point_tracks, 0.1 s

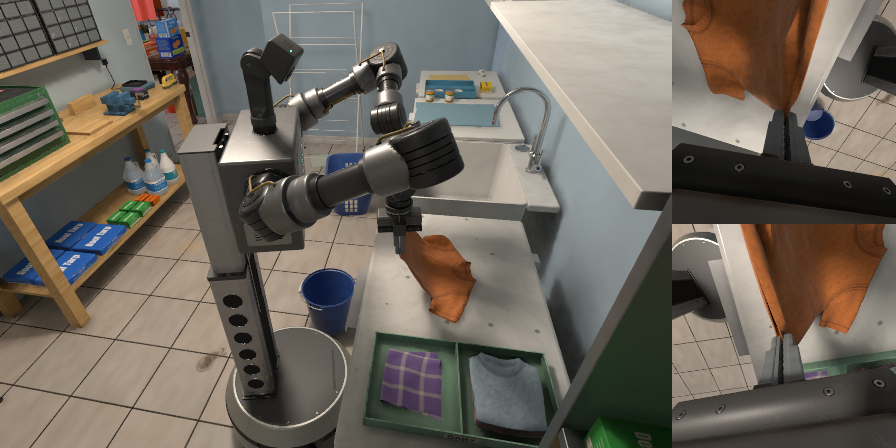R 173 67 1070, 11 81 58, 99 -4 -14, 2. L 193 -55 1240, 11 81 57, -99 4 14, 3. Base. Camera 1713, -4 -81 -58
0: (398.0, 211.0, 1.001)
1: (394.8, 247.8, 1.072)
2: (403.2, 247.6, 1.069)
10: (395.6, 171.3, 1.171)
11: (392.8, 205.4, 1.242)
12: (400.4, 205.1, 1.238)
base: (0.000, 0.000, 0.000)

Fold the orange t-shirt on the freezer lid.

0: (403.7, 203.3, 0.977)
1: (398.2, 241.8, 1.047)
2: (405.9, 241.6, 1.046)
10: (396.3, 164.0, 1.146)
11: (391.9, 199.3, 1.216)
12: (398.5, 199.0, 1.215)
